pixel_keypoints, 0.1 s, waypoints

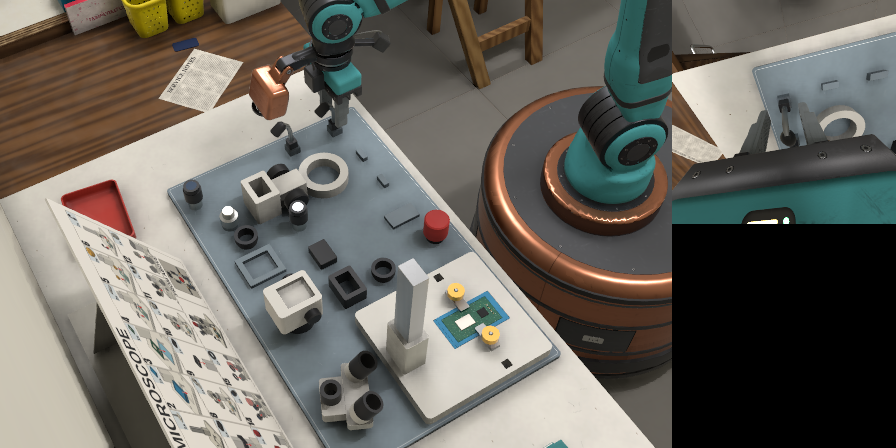R -3 -195 1538, 2 59 81, 52 68 -51, 40. Camera 1183, -2 -59 -80

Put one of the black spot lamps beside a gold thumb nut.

R495254501
